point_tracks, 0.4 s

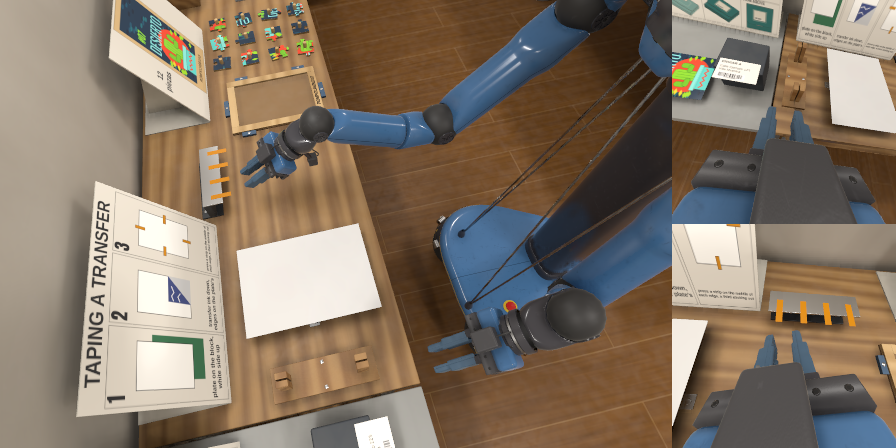R -208 -113 958, -75 45 49, -37 -89 26, 24. L 180 231 687, -76 44 48, -21 -86 47, 24. Base. Camera 883, -6 -46 -89
0: (282.8, 149.4, 0.899)
1: (251.6, 184.1, 0.952)
2: (245.9, 168.3, 0.964)
10: (506.5, 335.1, 0.629)
11: (435.3, 344.0, 0.697)
12: (443.7, 369.7, 0.676)
base: (0.000, 0.000, 0.000)

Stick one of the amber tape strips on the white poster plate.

0: (262.6, 141.2, 0.915)
1: (230.5, 174.9, 0.963)
2: (228.9, 160.4, 0.983)
10: (506.5, 335.2, 0.629)
11: (435.4, 344.1, 0.697)
12: (443.8, 369.7, 0.676)
